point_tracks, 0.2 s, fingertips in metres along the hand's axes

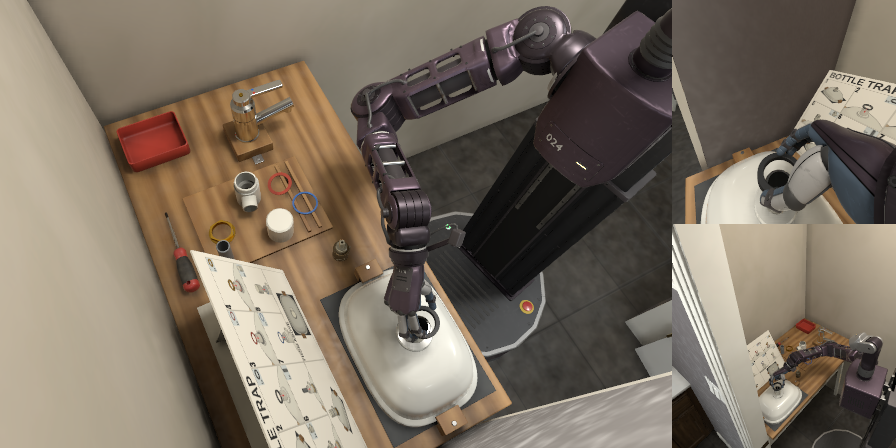R 155 168 870, 42 66 62, -47 75 -47, 47, tips 13 8 105, 20 63 105, 5 73 105, -9 36 47, -18 35 43. Camera 1021, 6 -44 -90
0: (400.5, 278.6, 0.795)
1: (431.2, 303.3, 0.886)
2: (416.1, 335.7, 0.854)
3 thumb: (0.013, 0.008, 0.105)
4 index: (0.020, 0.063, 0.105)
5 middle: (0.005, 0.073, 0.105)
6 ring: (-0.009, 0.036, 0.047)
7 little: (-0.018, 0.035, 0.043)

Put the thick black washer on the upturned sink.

0: (398.8, 281.0, 0.803)
1: (427.8, 308.7, 0.891)
2: (416.2, 333.7, 0.866)
3 thumb: (0.012, 0.017, 0.104)
5 middle: (0.005, 0.064, 0.104)
7 little: (-0.018, 0.034, 0.044)
